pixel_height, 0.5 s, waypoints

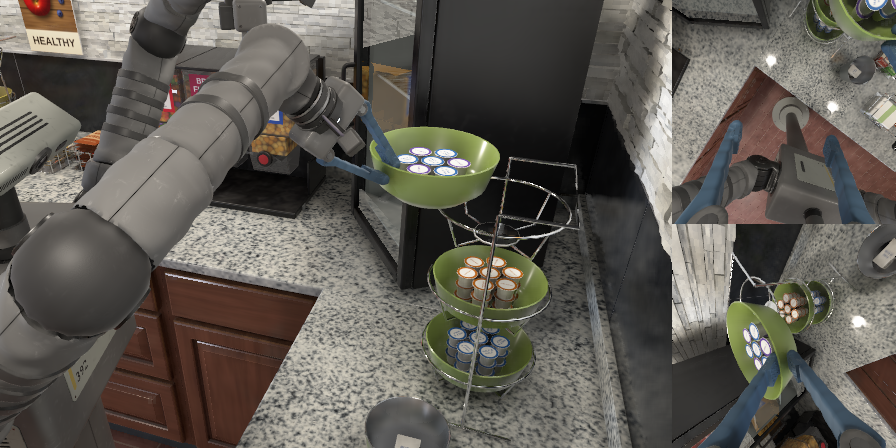R 72 336 754, 60 69 40, -58 72 -37, 11. L -131 273 881, 0 100 0, 17 0 -99, 124. Camera 810, 0 50 87, 100 0 0

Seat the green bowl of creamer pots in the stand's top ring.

R437166473502508498491 L254100536500500500500
